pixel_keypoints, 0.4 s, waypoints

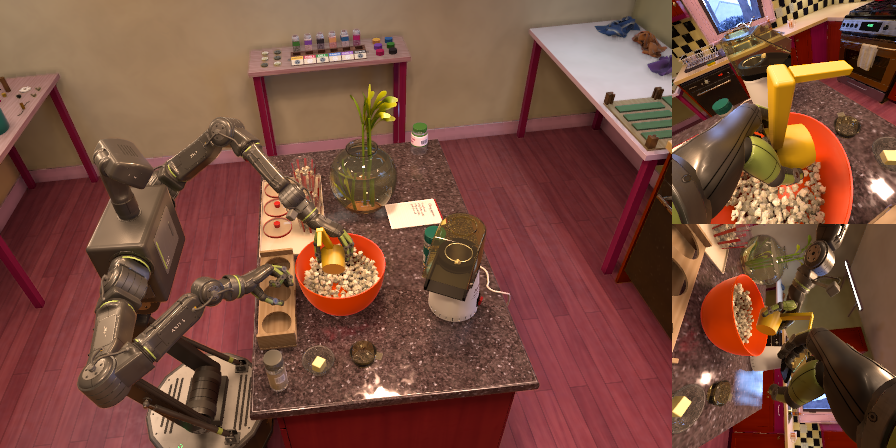R -141 184 1418, 76 52 39, 30 -81 49, 42, tips 15 19 124, 24 75 125, 6 76 125, -10 40 66, -21 39 59. L -8 102 1591, 11 94 31, -98 6 18, 67, tips 17 -6 125, 21 -88 126, 4 -89 125, -13 -90 121, -28 -85 109. Base. Camera 2267, -7 -74 -66

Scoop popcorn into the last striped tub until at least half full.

R412567501443616500452582502t500499500i500500500r500500500l500500500 L501489510484545497508549506t500469496i500517500m500509499r501503500l500500500 B500500500
